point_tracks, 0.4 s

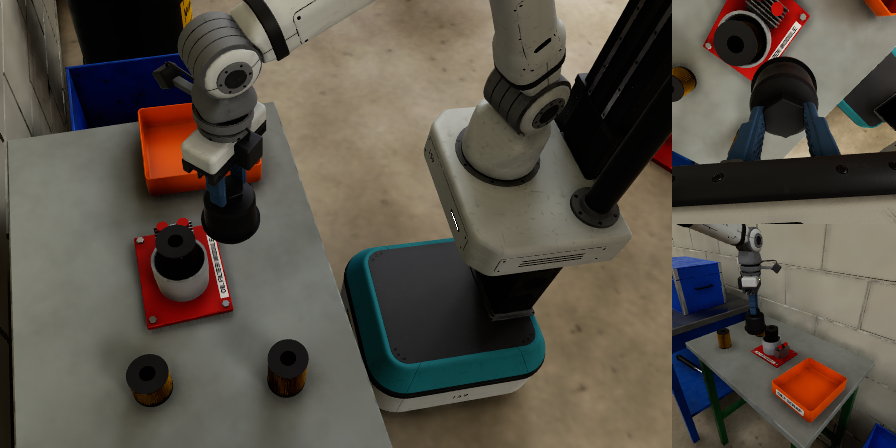R -144 -51 839, -10 56 82, 50 -69 53, 35. Camera 906, 10 -56 -82
0: (223.4, 123.0, 0.740)
1: (215.1, 198.6, 0.824)
2: (239.4, 171.6, 0.853)

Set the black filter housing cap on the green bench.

0: (263.4, 161.2, 0.817)
1: (254.5, 224.4, 0.904)
2: (272.0, 203.1, 0.928)
